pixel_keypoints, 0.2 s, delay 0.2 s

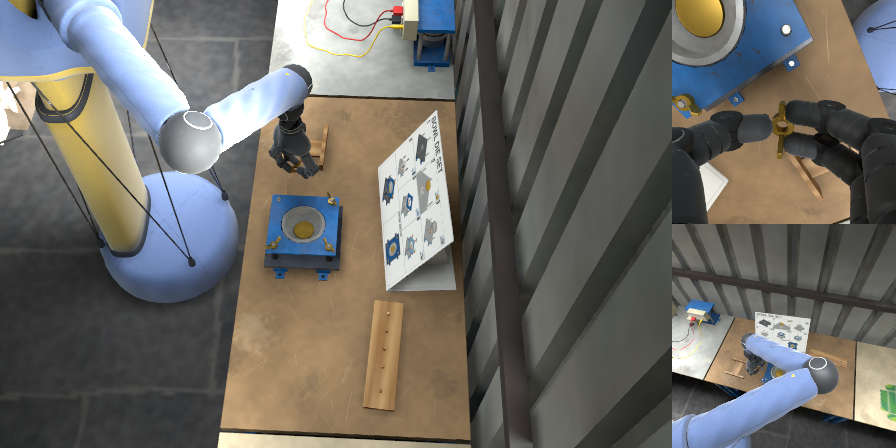R -114 -154 2062, 1 53 85, -78 -53 34, 9, tips 0 -21 159, 15 10 160, -15 10 160. Base. Camera 1811, -1 -54 -84

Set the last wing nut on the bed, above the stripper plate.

R443406501449447501444443499t500504498i500496497m500496498 B500500500
